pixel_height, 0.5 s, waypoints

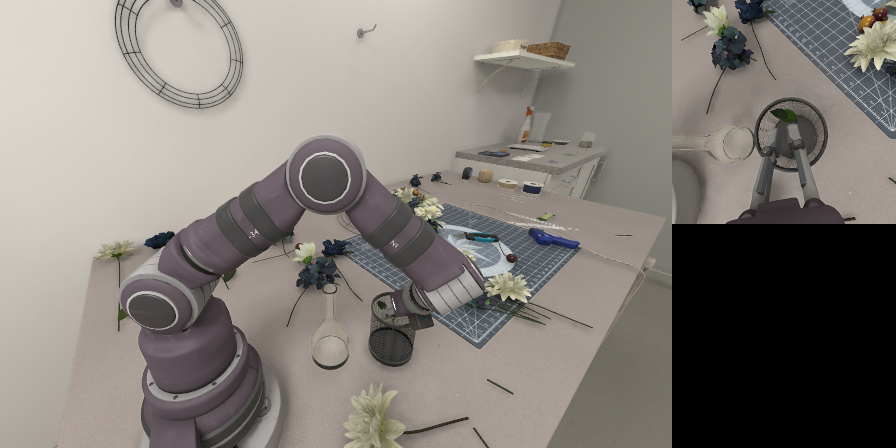R 95 325 337, -13 80 58, 97 0 23, 10. Camera 419, 0 43 90, 100 0 0

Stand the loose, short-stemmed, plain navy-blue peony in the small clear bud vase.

R395286150494499498500
